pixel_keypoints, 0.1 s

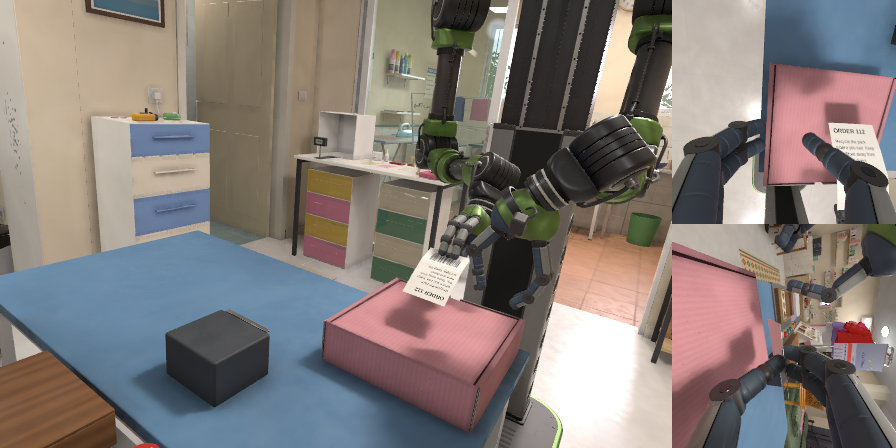R 206 56 771, -58 44 -68, -8 -87 -48, 0, tips 0 -6 145, 12 7 147, -12 8 146. L 246 97 640, -22 94 26, -79 -33 52, 39, tips 0 29 145, 12 -28 147, -12 -27 146. Base. Camera 1188, 8 -96 -28

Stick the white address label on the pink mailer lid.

R635507499611559499611546499t500506498i500494498m500496498 L684481502639582504680607500t500500500i500500500m500501500 B500500500
